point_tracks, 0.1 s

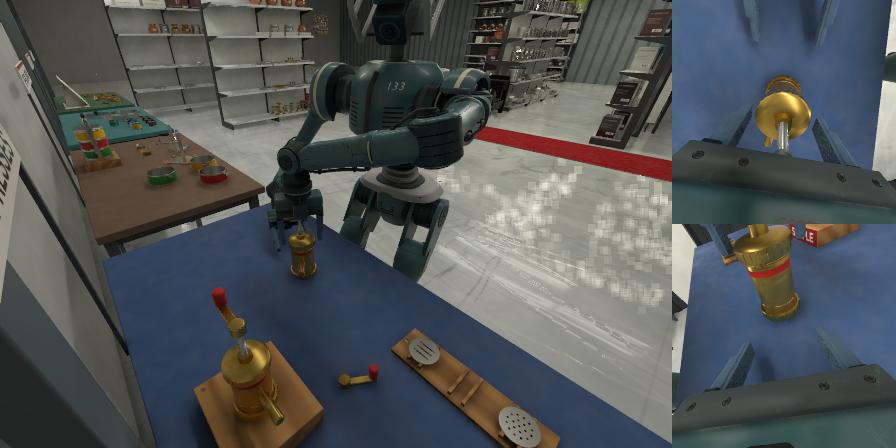R -125 58 896, 32 83 -46, -93 19 -31, 84. L -88 34 770, 1 86 51, 98 -12 17, 82. Base. Camera 545, -1 -85 -52
0: (283.3, 209.9, 0.951)
1: (309.8, 238.9, 0.912)
2: (275.6, 246.3, 0.880)
10: (297.0, 193.6, 0.708)
11: (320.3, 233.6, 0.779)
12: (280.6, 238.7, 0.761)
base: (0.000, 0.000, 0.000)

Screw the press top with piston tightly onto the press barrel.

0: (283.3, 210.0, 0.951)
1: (309.8, 238.9, 0.912)
2: (275.7, 246.3, 0.880)
10: (296.7, 193.7, 0.708)
11: (316.7, 229.2, 0.797)
12: (283.3, 243.5, 0.742)
